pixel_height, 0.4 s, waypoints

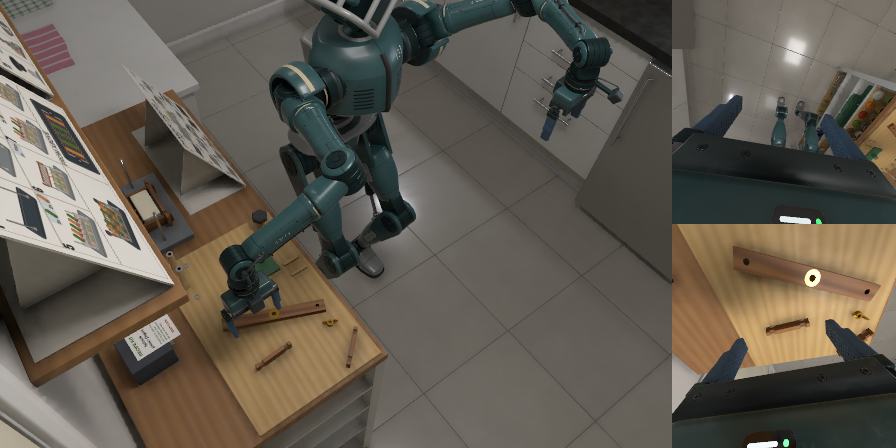R -181 1266 640, 10 99 -12, 79 -1 62, 110. L 555 1012 1037, 0 100 0, -76 0 -65, 110. Base. Camera 1403, 1 81 59, 100 -1 0

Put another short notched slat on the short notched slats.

R272349055499499500500 L560123391 B500500500
